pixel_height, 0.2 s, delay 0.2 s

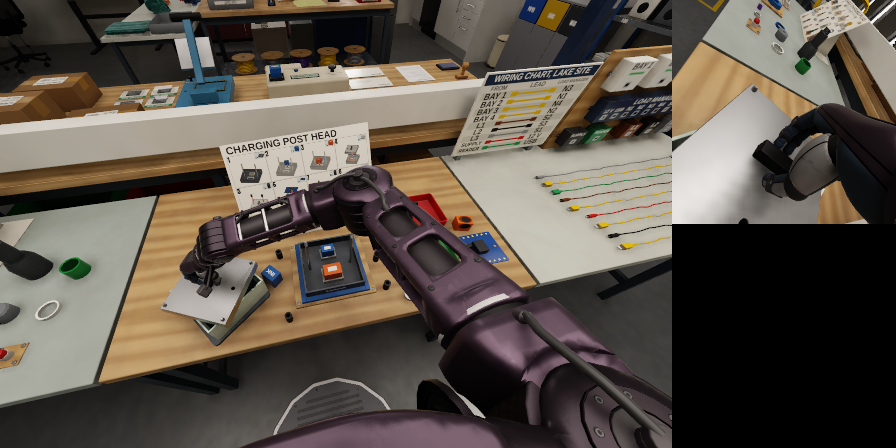R -299 531 252, 0 100 0, -98 0 22, 29, tips 13 18 104, 20 59 105, 5 61 105, -8 34 55, -18 33 50. Base. Head -13 52. Camera 643, 0 78 62, 100 0 0

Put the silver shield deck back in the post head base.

R208280109500500500489t500505500i500492500m500494500r500500500l500500499 B500500500
